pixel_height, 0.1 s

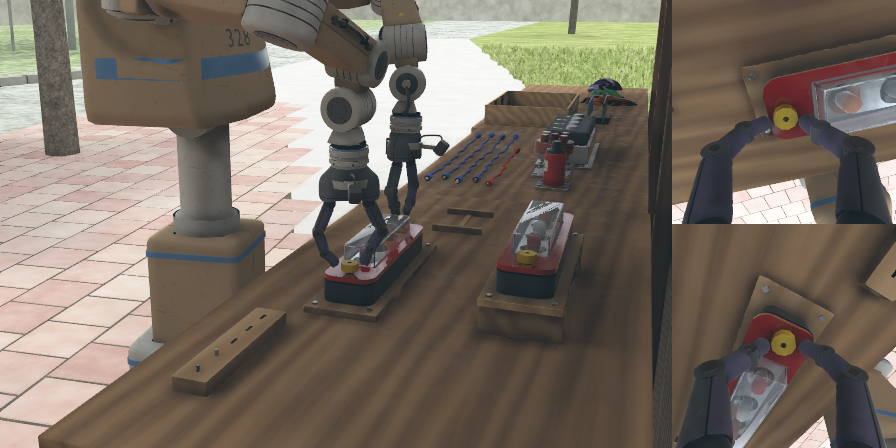R 21 391 1158, 1 100 4, -100 1 -6, 31, tips 0 -23 146, 0 24 147. L 124 388 1426, -3 100 -7, -50 -8 -86, 29, tips 0 24 146, 0 -22 146. Base. Camera 476, 0 28 96, 100 0 0

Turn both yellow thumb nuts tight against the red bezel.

R348254088502437495501t500500500i500500500 L401209087502437504501t500500500i500498500 B500500500
